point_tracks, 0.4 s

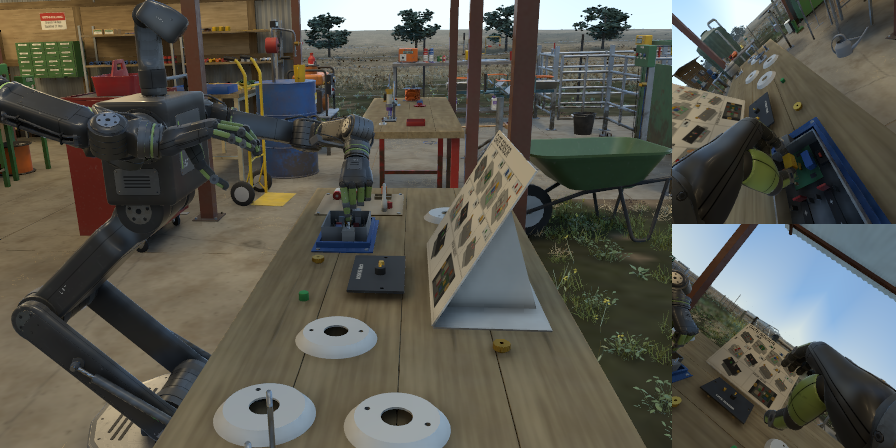R -175 -104 1105, 71 63 31, 69 -72 -11, 70, tips 15 5 125, 21 89 126, 4 89 125, -12 90 122, -27 91 108. L 30 -20 1456, 1 98 21, 9 -21 97, 8, tips 15 -31 124, 16 -63 125, 7 -45 63, -11 -42 56, -22 -42 51. Base. Camera 460, -3 -96 -29
0: (184.7, 119.1, 1.068)
1: (220.6, 183.1, 1.110)
2: (254.1, 146.8, 1.100)
3: (0.015, 0.005, 0.125)
4: (0.021, 0.089, 0.126)
5: (0.004, 0.089, 0.125)
6: (-0.012, 0.090, 0.122)
7: (-0.027, 0.091, 0.108)
10: (347.8, 163.9, 1.432)
11: (348.2, 213.5, 1.470)
12: (347.4, 215.8, 1.443)
13: (0.015, -0.031, 0.124)
14: (0.016, -0.063, 0.125)
15: (0.007, -0.045, 0.063)
16: (-0.011, -0.042, 0.056)
17: (-0.022, -0.042, 0.051)
base: (0.000, 0.000, 0.000)

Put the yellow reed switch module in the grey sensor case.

0: (184.8, 119.0, 1.068)
1: (220.6, 183.0, 1.110)
2: (254.0, 146.8, 1.100)
3: (0.015, 0.005, 0.124)
7: (-0.028, 0.092, 0.108)
10: (347.9, 167.8, 1.436)
11: (348.2, 217.6, 1.469)
12: (347.5, 219.2, 1.450)
13: (0.017, -0.043, 0.120)
14: (0.017, -0.051, 0.121)
16: (-0.011, -0.043, 0.055)
17: (-0.021, -0.041, 0.051)
